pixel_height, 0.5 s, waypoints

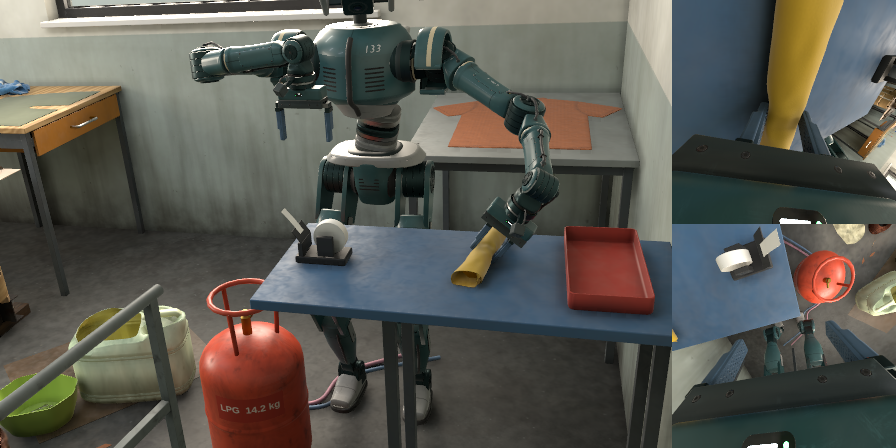R -108 501 1691, 0 100 0, -94 0 33, 110. L 290 738 1473, -51 83 24, -74 -56 36, 43. Base. Camera 769, -3 40 92, 100 7 0

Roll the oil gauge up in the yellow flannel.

R305135267 L482252024472500441490 B500500500
